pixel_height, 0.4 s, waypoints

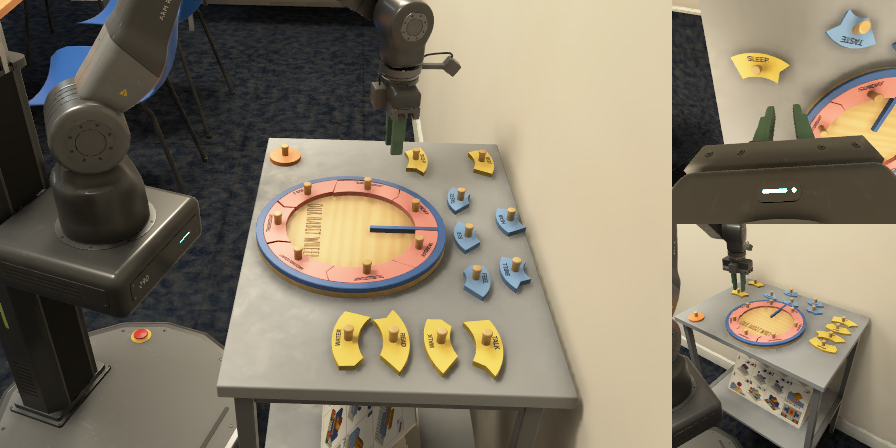R 114 614 1099, -1 100 0, 19 0 -98, 25. Camera 681, 1 59 81, 100 -2 0

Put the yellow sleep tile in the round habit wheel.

R417134060500504500500
